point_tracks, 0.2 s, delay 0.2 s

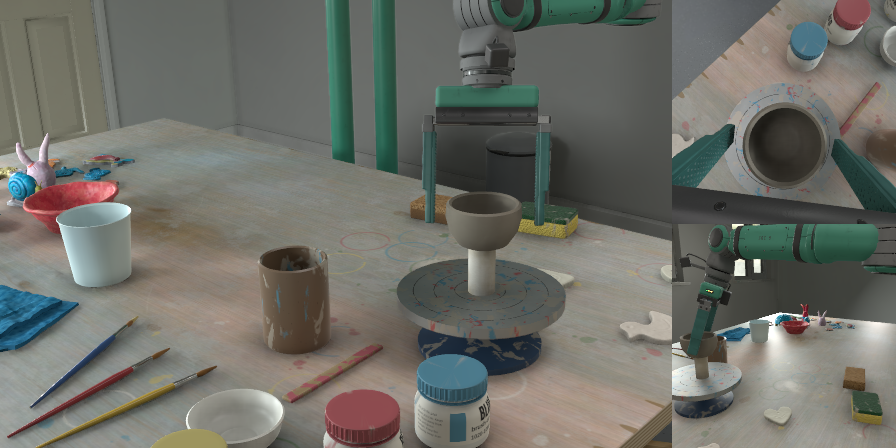R 193 -11 1134, -2 100 3, -98 -2 18, 128. Camera 581, -4 -94 -35
0: (485.2, 121.8, 1.131)
1: (541.3, 215.5, 1.120)
2: (426.2, 213.0, 1.147)

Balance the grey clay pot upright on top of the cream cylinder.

0: (486.0, 71.3, 1.128)
1: (542.1, 164.7, 1.118)
2: (426.7, 163.4, 1.145)
